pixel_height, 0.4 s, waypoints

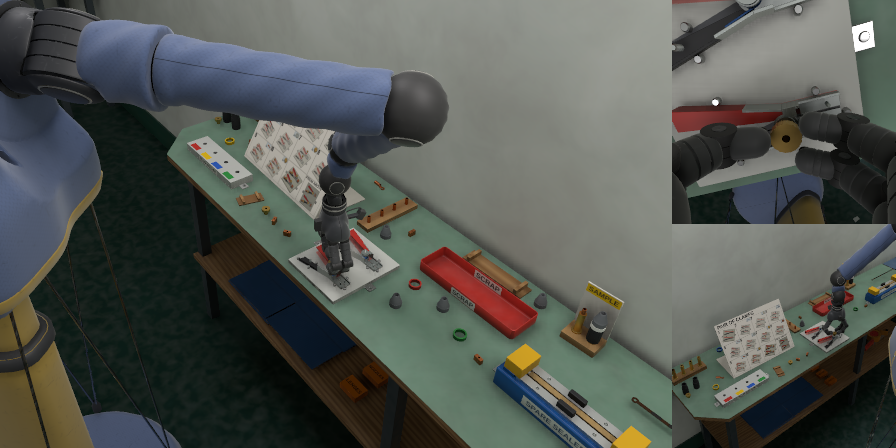R 19 1109 1218, 0 100 0, 33 0 -94, 19, tips 0 -22 158, 15 20 161, -15 20 161. Base. Camera 1163, 2 63 78, 100 -2 0

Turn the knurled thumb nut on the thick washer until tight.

R332262054501411500499t500500500i500499500m500499500 B500500500
